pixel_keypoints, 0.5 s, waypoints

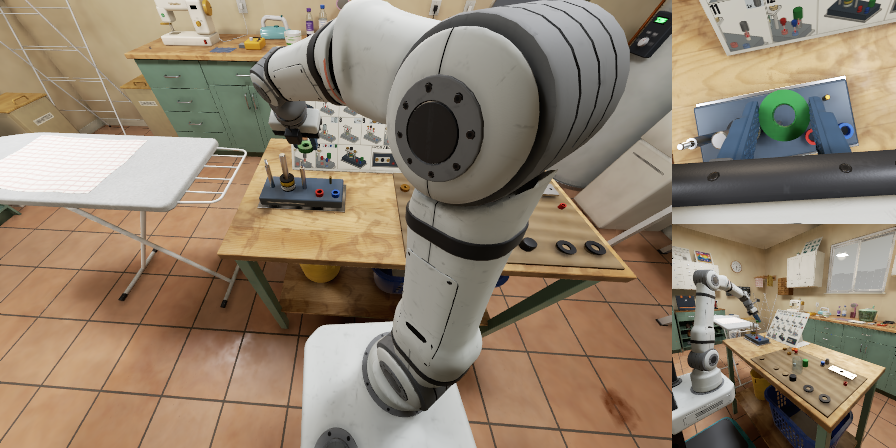R -83 -219 614, 10 17 98, 98 13 -12, 42. Base. Camera 527, 0 -63 -77

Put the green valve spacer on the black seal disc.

R426328458433372464452373471 B500500500
